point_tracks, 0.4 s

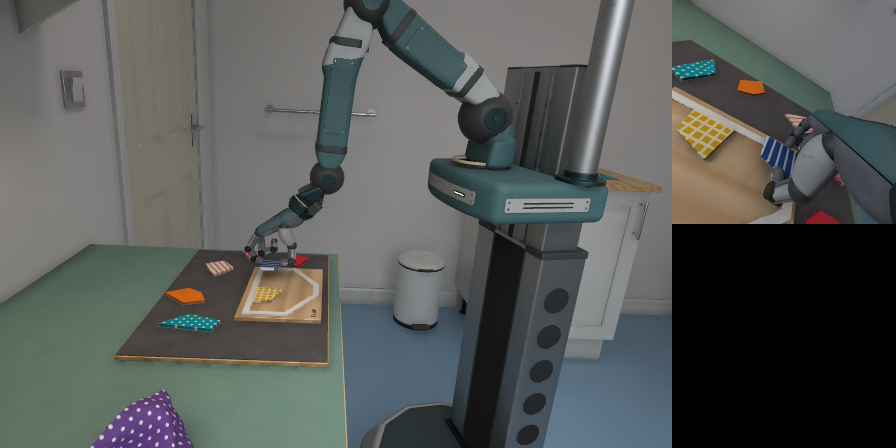R -146 96 1012, -6 99 12, -99 -7 12, 21, tips 17 22 107, 17 71 108, 6 45 63. Base. Camera 434, 5 -95 -29
0: (272.2, 212.6, 0.998)
1: (278.9, 266.7, 1.010)
2: (261.1, 265.2, 1.015)
3: (0.017, 0.022, 0.107)
4: (0.017, 0.071, 0.108)
5: (0.006, 0.045, 0.063)
base: (0.000, 0.000, 0.000)

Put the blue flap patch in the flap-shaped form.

0: (272.8, 213.5, 0.999)
1: (276.3, 267.2, 1.011)
2: (265.0, 266.2, 1.015)
3: (0.018, 0.036, 0.102)
4: (0.019, 0.056, 0.102)
5: (0.006, 0.046, 0.063)
